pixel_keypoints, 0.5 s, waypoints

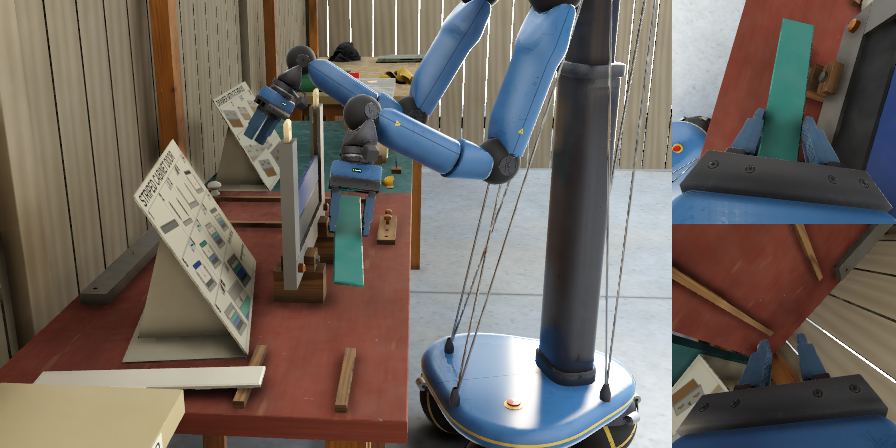R -205 -223 1962, -52 85 9, -49 -21 -84, 37. L 25 8 1466, -12 99 -11, -99 -13 -6, 52. Base. Camera 555, -1 -95 -30

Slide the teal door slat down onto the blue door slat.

R444278443433354434416340437 L537374459498454482525464503 B500500500
